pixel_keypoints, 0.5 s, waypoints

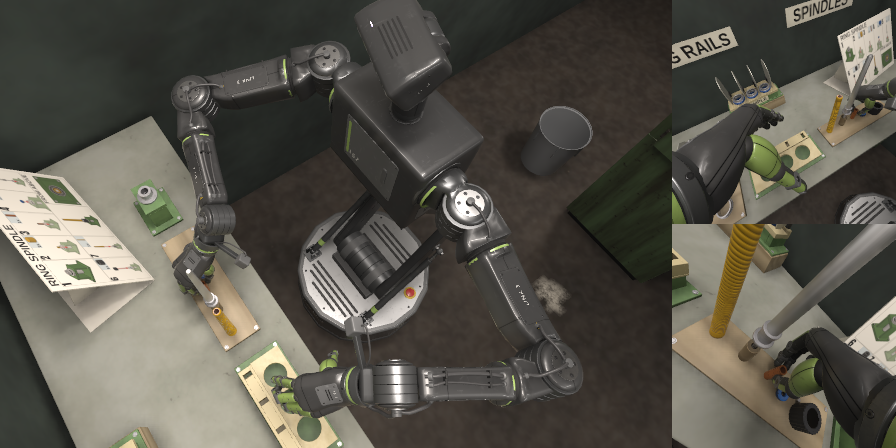R -328 148 1162, -5 41 91, -70 64 -32, 12, tips 15 31 125, 24 57 126, 6 58 126, -10 40 66, -21 39 60. L -56 269 880, -23 0 97, 90 -39 22, 96, tips 15 12 123, 21 -106 124, 4 -106 125, -13 -107 122, -28 -104 102. Base. Camera 2005, 5 -41 -91

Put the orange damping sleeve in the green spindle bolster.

R354563492368583491362591495t501513497i499497498m499493497r500500495l501501496 L482747500497693500441736500 B500500500
